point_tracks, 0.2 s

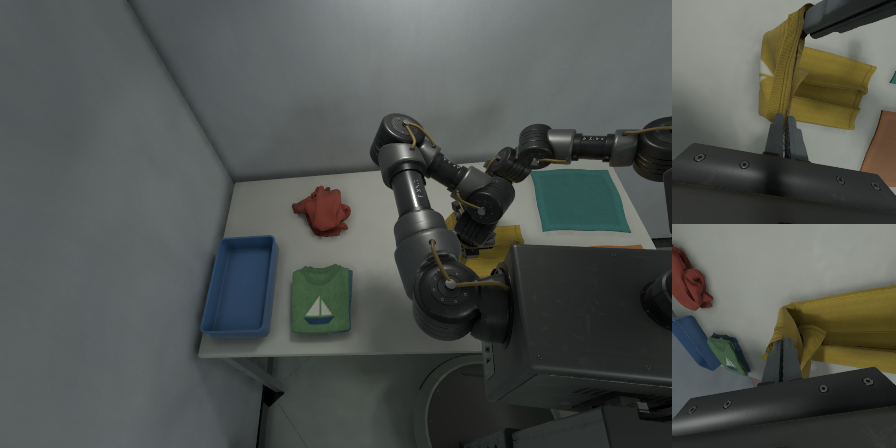R 369 -31 1082, -36 57 74, 93 21 30, 2. L 357 71 1019, 20 33 92, 98 -10 -18, 4. Base. Camera 1074, -14 -55 -83
0: (487.6, 186.3, 0.993)
1: (457.2, 211.5, 1.078)
2: (463.3, 213.2, 1.085)
10: (469.4, 236.0, 0.908)
11: (468.3, 248.3, 1.017)
12: (459.1, 249.1, 1.021)
base: (0.000, 0.000, 0.000)

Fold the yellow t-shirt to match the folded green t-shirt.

0: (498.5, 187.0, 0.999)
1: (467.4, 212.5, 1.083)
2: (472.9, 214.0, 1.089)
10: (483.7, 236.5, 0.910)
11: (478.2, 249.4, 1.020)
12: (470.7, 249.9, 1.023)
